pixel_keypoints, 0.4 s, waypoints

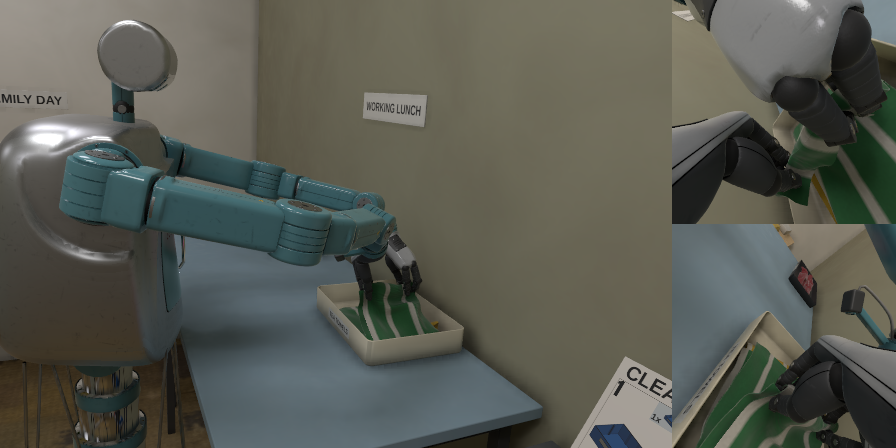R 72 162 1224, 14 95 28, -20 -25 95, 0, tips 13 38 124, 19 51 125, 1 50 127. L 172 157 1265, 25 88 41, -53 -23 81, 0, tips 15 -36 126, 20 -52 126, 4 -50 125. Base. Camera 551, 5 -97 -24

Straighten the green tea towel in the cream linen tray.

R521534508529607508526602508t505527488i500485492m503488493 L558535508565597508570601508t503468486i499521490m501510495 B500500500
